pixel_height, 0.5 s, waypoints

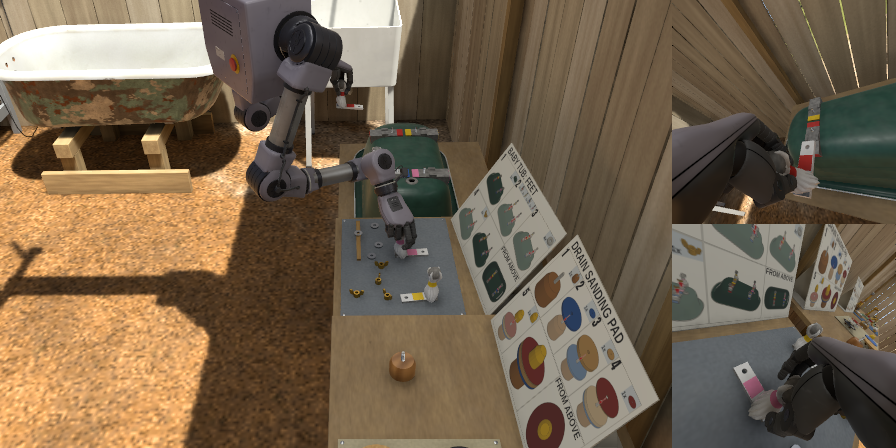R 156 1052 1315, 0 100 0, 47 0 -88, 45, tips 15 17 125, 23 76 125, 5 77 125, -11 40 66, -27 38 60. L -2 899 1959, 0 100 0, -83 0 -56, 12, tips 15 -33 124, 21 -59 125, 5 -60 126, -12 -43 56, -28 -40 51. Base. Camera 1111, -2 60 80, 100 3 0

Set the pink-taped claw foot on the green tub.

R400238060500500500485t500507500i500491500m500491500r500500499l500500500 L341090214500500500489t505468486i498519492m500522487r500500500l500500500
